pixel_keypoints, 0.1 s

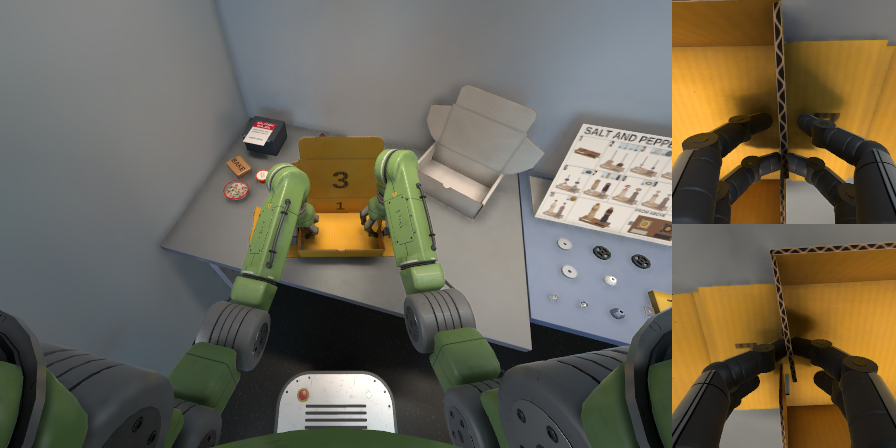R 127 15 817, 0 52 85, -100 -1 0, 0, tips 18 -1 145, 18 12 146, -18 36 149, -18 -31 147. L -102 17 836, 0 41 91, -100 -3 2, 20, tips 18 18 147, 18 -18 147, -18 -7 140, -18 7 140. Base. Head 0 57. Camera 733, 0 -54 -84

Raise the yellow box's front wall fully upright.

R548472518545507517538507517t500514492i500481492m500500500r500499500 L459483503459509504470509504t500500500i500500500m500512494r500488495 B500500500
